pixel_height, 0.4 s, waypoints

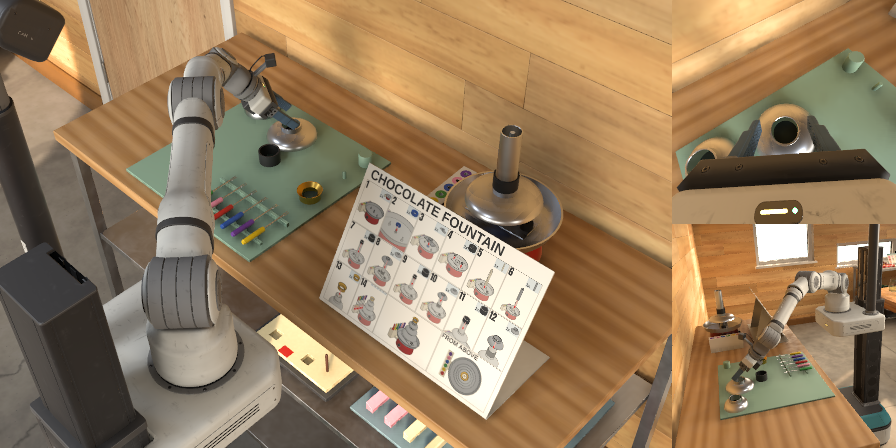R -153 1311 1779, 65 74 18, 27 0 -96, 66. Base. Camera 1384, -2 68 73, 100 3 0

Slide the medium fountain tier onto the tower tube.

R290121051
